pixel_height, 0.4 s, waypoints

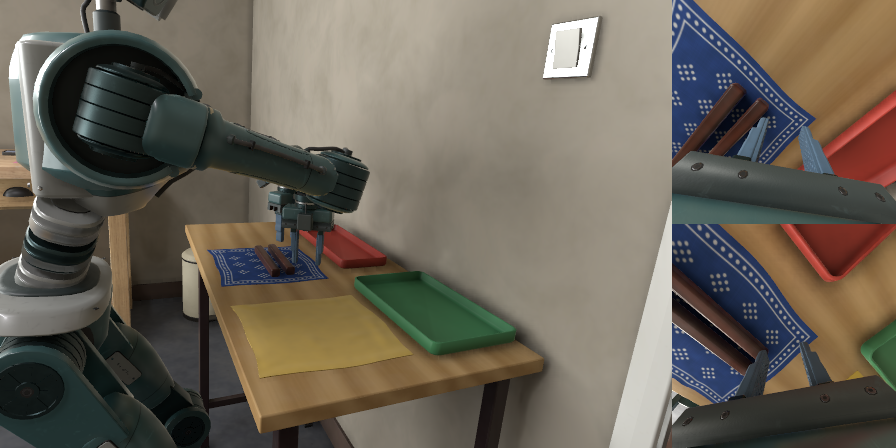R -45 333 991, 1 100 0, 99 -1 -15, 43. L -109 332 1173, -1 100 1, 61 0 79, 43. Base. Camera 376, 2 24 97, 100 -7 0

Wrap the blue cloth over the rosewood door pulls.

R318270015501529500500 L291242016500472500500 B500500500
